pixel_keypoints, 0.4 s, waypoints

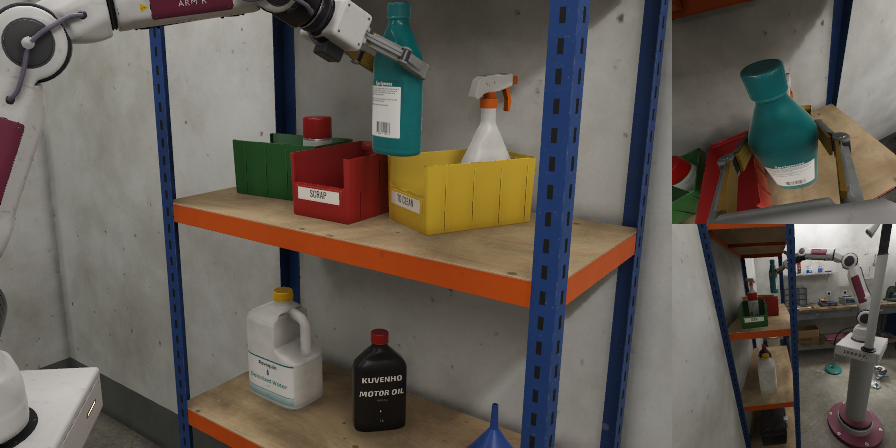R 107 -264 1138, 73 31 61, 58 20 -79, 96. Camera 814, -1 -97 -25

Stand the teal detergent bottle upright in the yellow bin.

R547223548574270540615271549
